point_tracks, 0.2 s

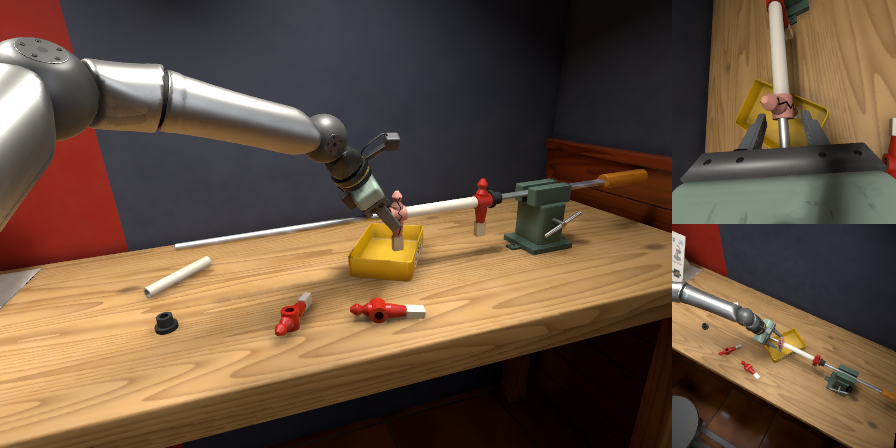R 103 -18 770, 55 53 64, 26 62 -74, 50. Base. Camera 383, -7 -94 -35
0: (355.8, 176.9, 0.693)
1: (380.8, 203.5, 0.796)
2: (393.6, 225.1, 0.744)
base: (0.000, 0.000, 0.000)

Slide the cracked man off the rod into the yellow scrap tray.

0: (355.7, 176.9, 0.693)
1: (384.2, 209.3, 0.781)
2: (389.7, 218.6, 0.759)
